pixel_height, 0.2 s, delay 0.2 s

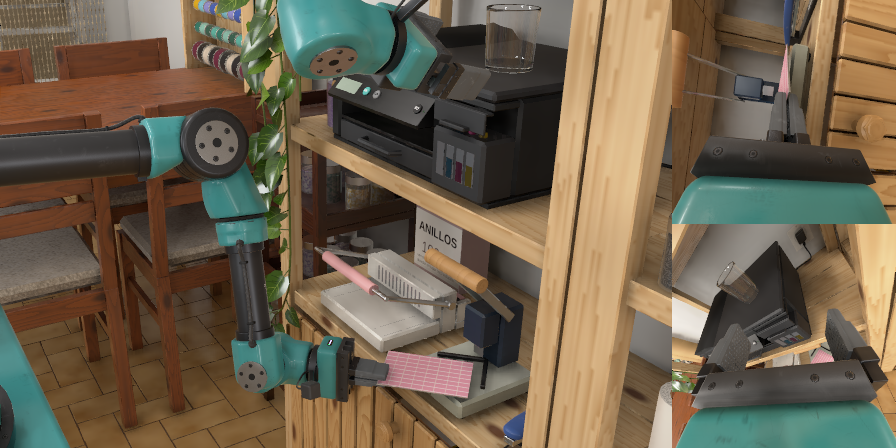R 134 160 902, 78 25 58, 44 44 -78, 94. L 75 716 1074, 97 1 -24, -1 100 0, 1. Camera 763, 0 38 92, 100 0 0

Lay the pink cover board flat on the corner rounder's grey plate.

R449056603 L391374038500500500499
